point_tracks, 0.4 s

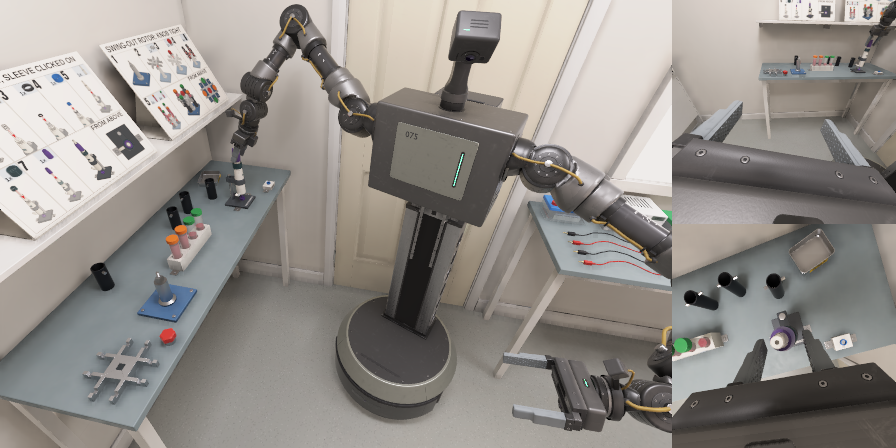R -375 -261 1316, -44 64 63, 27 -58 77, 50. L 325 289 627, -95 -3 30, 29 -40 87, 110. Base. Camera 828, 4 -79 -61
0: (245.7, 129.3, 1.240)
1: (232.3, 158.6, 1.289)
2: (241.2, 150.8, 1.343)
10: (591.5, 393.9, 0.591)
11: (508.4, 355.8, 0.683)
12: (520.3, 413.3, 0.570)
base: (0.000, 0.000, 0.000)

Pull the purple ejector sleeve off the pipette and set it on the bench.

0: (244.2, 130.2, 1.245)
1: (230.8, 159.4, 1.293)
2: (239.8, 151.5, 1.348)
10: (591.5, 393.9, 0.591)
11: (508.5, 355.9, 0.684)
12: (520.3, 413.4, 0.570)
base: (0.000, 0.000, 0.001)
